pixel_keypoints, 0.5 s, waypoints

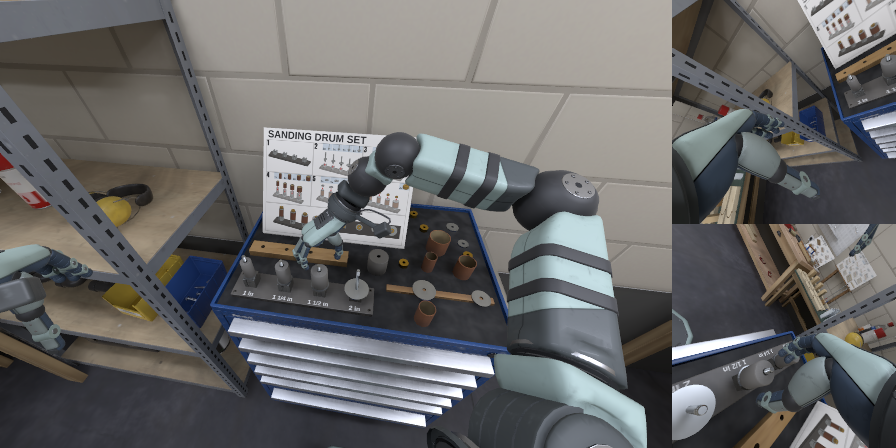R -31 74 536, 2 74 68, -96 20 -19, 56, tips 12 5 104, 20 74 106, 6 74 105, -9 35 51. L -318 95 302, 0 72 69, 39 64 -66, 81, tips 13 10 103, 18 -89 104, 3 -89 105, -11 -90 102. Base. Camera 549, 0 -73 -68

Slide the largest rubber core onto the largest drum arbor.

R529462579543520568509532567t500496500i500503500m500503500r500499504 L140511505219677498246570501 B500500500
